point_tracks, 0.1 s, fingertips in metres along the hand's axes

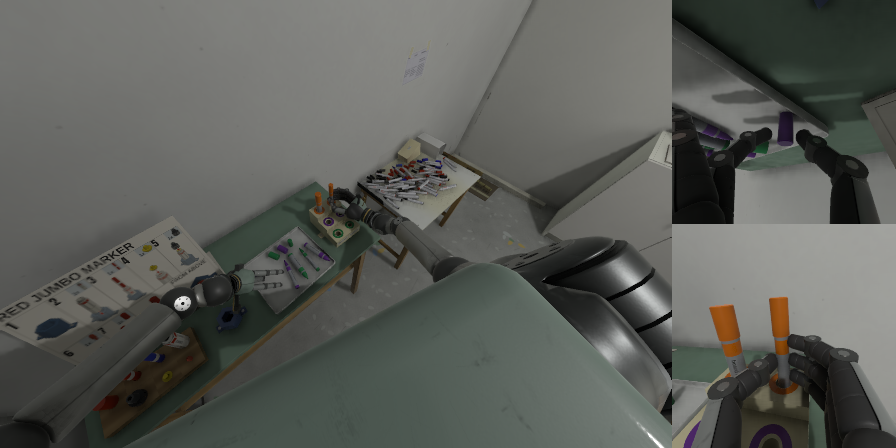R -11 -108 918, -82 -47 33, 58 -68 46, 9, tips 0 -15 145, 23 12 146, 0 12 146, -23 11 146. L -296 182 808, 6 5 100, -99 -9 6, 27, tips 0 23 145, 23 -101 131, 0 -21 147, -23 -103 129. Base. Camera 806, 0 -57 -82
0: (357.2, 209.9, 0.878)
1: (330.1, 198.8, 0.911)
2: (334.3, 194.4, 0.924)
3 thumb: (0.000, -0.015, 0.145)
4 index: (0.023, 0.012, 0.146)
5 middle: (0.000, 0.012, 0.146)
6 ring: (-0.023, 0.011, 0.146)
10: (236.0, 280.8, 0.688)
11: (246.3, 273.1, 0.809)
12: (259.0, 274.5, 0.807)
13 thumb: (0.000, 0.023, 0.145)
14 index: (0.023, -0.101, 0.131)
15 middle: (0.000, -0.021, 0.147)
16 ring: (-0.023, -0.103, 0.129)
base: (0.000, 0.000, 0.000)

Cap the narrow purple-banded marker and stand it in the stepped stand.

0: (357.2, 209.8, 0.878)
1: (330.8, 198.0, 0.914)
2: (333.7, 195.0, 0.923)
3 thumb: (0.000, -0.001, 0.139)
4 index: (0.023, 0.004, 0.143)
5 middle: (0.000, 0.004, 0.143)
6 ring: (-0.023, 0.004, 0.143)
10: (236.1, 280.8, 0.688)
11: (247.2, 273.2, 0.809)
12: (258.1, 274.3, 0.807)
13 thumb: (0.000, 0.019, 0.145)
14 index: (0.023, -0.103, 0.129)
15 middle: (0.000, -0.017, 0.147)
16 ring: (-0.023, -0.102, 0.129)
